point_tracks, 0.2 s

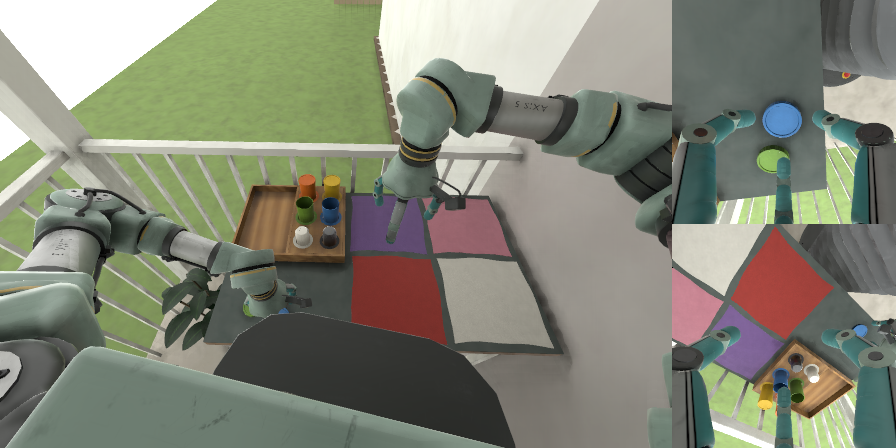R 128 -14 518, 0 62 78, -99 9 -7, 100, tips 0 -62 147, 48 28 147, -48 28 147. L -152 229 650, 0 62 78, 31 74 -59, 74, tips 0 45 146, 39 -23 147, -39 -23 146. Base. Head 12 52. Camera 704, 0 -62 -79
0: (411.7, 169.7, 0.424)
1: (426.3, 213.5, 0.522)
2: (369.0, 218.4, 0.514)
3: (0.000, -0.062, 0.147)
4: (0.048, 0.028, 0.147)
5: (-0.048, 0.028, 0.147)
10: (265.6, 293.2, 0.556)
11: (278.8, 330.4, 0.622)
12: (272.5, 295.6, 0.678)
13: (0.000, 0.045, 0.146)
14: (0.039, -0.023, 0.147)
15: (-0.039, -0.023, 0.146)
base: (0.000, 0.000, 0.000)
head: (0.201, 0.901)

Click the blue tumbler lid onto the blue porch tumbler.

0: (420.1, 181.8, 0.438)
1: (426.6, 219.0, 0.542)
2: (383.0, 230.7, 0.522)
3: (0.000, -0.054, 0.147)
4: (0.038, 0.022, 0.147)
5: (-0.038, 0.022, 0.147)
10: (265.8, 293.6, 0.558)
11: (280.2, 330.1, 0.626)
12: (271.6, 295.8, 0.680)
15: (-0.038, -0.023, 0.146)
base: (0.000, 0.000, 0.001)
head: (0.203, 0.901)
